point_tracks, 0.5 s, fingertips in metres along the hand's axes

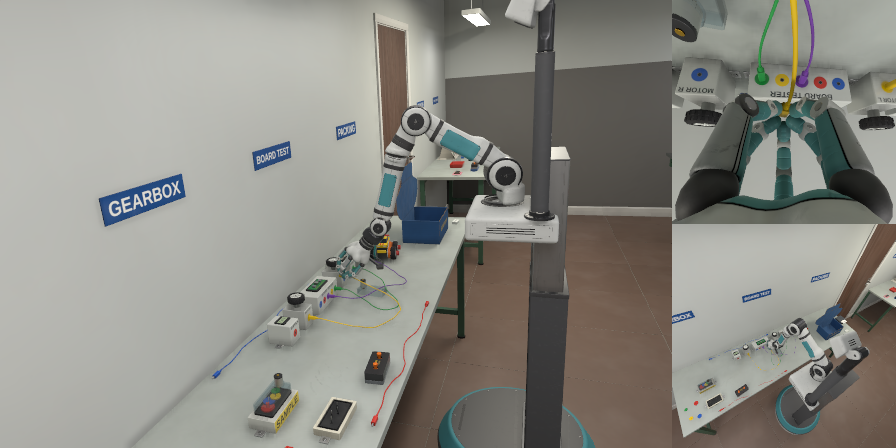R 29 192 1911, -55 73 39, -79 -32 -52, 11, tips 0 -17 146, 17 -1 145, 6 8 143, -8 10 143, -11 -4 143. Base. Camera 843, -8 -96 -28
0: (359.6, 249.8, 1.864)
1: (345.3, 272.4, 1.919)
2: (339.2, 270.3, 1.903)
3 thumb: (0.000, -0.017, 0.146)
4 index: (0.017, -0.001, 0.145)
5 middle: (0.006, 0.008, 0.143)
6 ring: (-0.008, 0.010, 0.143)
7 little: (-0.011, -0.004, 0.143)
base: (0.000, 0.000, 0.000)

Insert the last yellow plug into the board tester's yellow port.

0: (358.8, 250.7, 1.863)
1: (344.3, 273.4, 1.917)
2: (338.4, 271.3, 1.902)
3 thumb: (0.000, -0.014, 0.145)
4 index: (0.012, -0.004, 0.143)
5 middle: (0.007, 0.009, 0.143)
6 ring: (-0.008, 0.011, 0.143)
